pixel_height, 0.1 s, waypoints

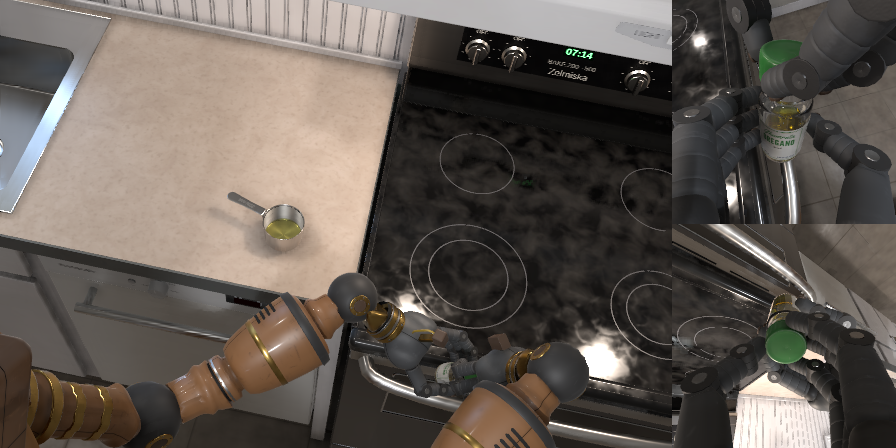R 292 1134 455, -22 91 34, -88 -4 -46, 32, tips 0 -23 144, 23 11 146, 0 26 145, -23 10 146. L 272 1190 477, 76 59 -27, -46 20 -86, 35, tips 0 27 144, 23 -25 146, 0 -27 146, -23 -26 146. Camera 1306, 6 84 54, 100 -7 0

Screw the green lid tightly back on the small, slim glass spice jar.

R475373173501500500485t500528487i500487494m500480494r500488494 L453373117499501499486t500471488i500518494m500518495r500518494
